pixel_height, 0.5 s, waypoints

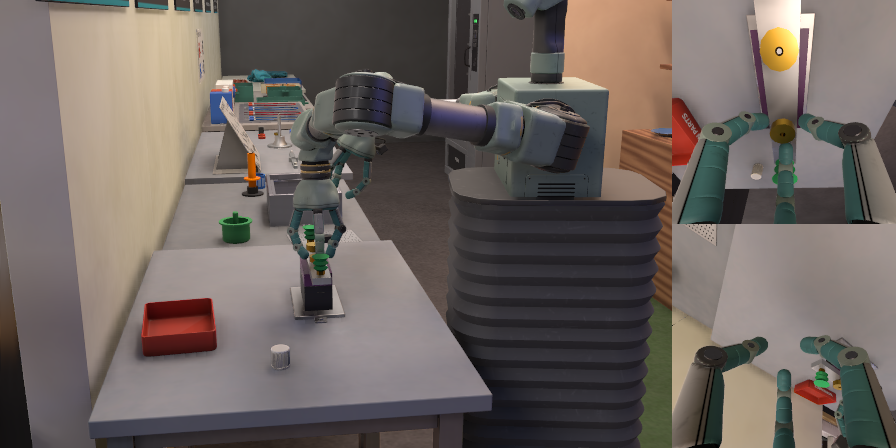R 1 390 1737, -41 91 -3, 22 7 -97, 43, tips 0 -30 147, 26 15 147, -26 15 147. L -42 457 1443, 1 99 -10, 82 5 57, 38, tips 0 28 147, 24 -14 147, -22 -10 146. Base. Camera 579, 0 27 96, 100 1 0

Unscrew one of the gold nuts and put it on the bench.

R337186190t500499499i500500500m500500500 L317254118502617488487t500492500i494503500m506501501 B500500500
